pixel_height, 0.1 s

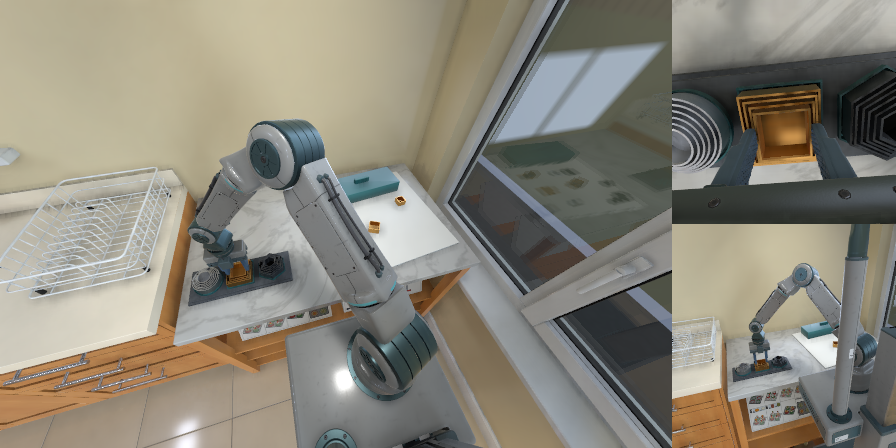R -329 670 359, 0 100 0, 97 0 25, 51. Base. Head -15 51. Camera 735, 0 77 64, 100 0 0

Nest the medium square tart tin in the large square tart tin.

R236267065500500500515 B500500500 E500500
